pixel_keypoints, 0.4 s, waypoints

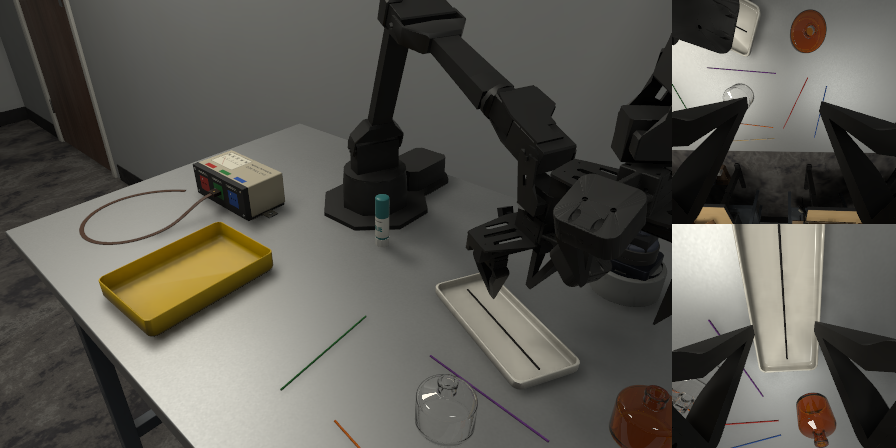R 236 84 723, 1 80 61, 95 -20 25, 55. L 253 63 484, 4 84 54, 64 40 -66, 66. Camera 540, -5 -86 -51

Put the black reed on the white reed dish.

R689447500641569499698548503 L818424500830639499736570500
